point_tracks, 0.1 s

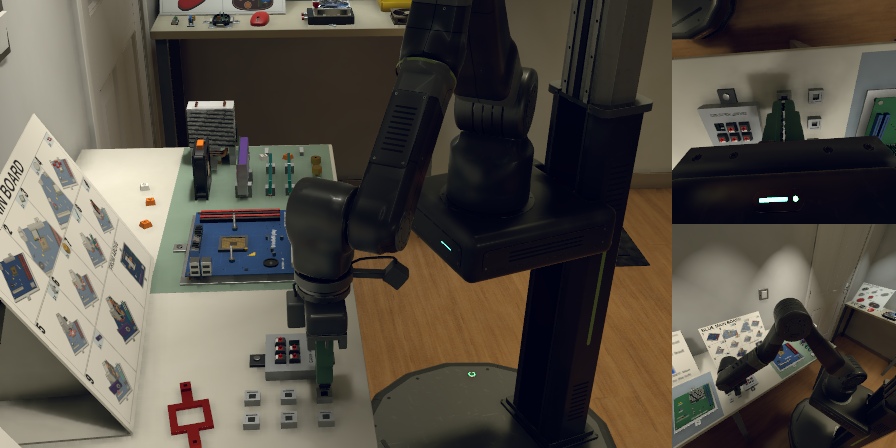R -15 185 1060, 0 88 47, 8 47 -88, 3. Base. Camera 705, 0 -88 -47
0: (322.9, 289.5, 1.003)
1: (322.5, 364.1, 1.070)
2: (323.8, 375.3, 1.050)
base: (0.000, 0.000, 0.000)

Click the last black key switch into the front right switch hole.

0: (322.2, 280.6, 1.000)
1: (320.3, 356.8, 1.065)
2: (324.8, 366.2, 1.049)
